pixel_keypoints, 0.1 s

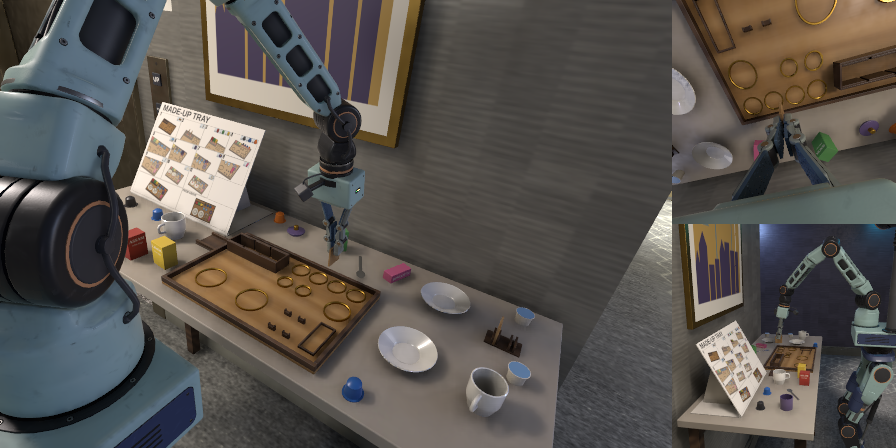R -1 46 802, -1 81 58, -85 -31 42, 3. Base. Camera 521, 10 -88 -46

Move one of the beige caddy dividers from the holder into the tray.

R476450520480521521474518517
